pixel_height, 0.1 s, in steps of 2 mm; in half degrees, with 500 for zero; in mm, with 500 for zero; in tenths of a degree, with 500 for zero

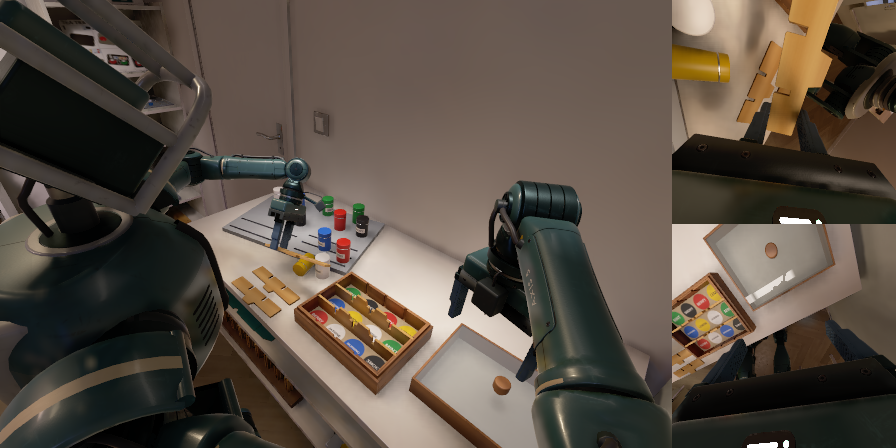R 225 382 312, 0 100 0, 48 0 -88, 110. L -144 525 726, -24 85 -47, -40 -53 -75, 37. Base. Camera 1500, 1 53 85, 100 -2 0

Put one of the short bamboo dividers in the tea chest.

R487336559 L284247492486489506463 B500500500
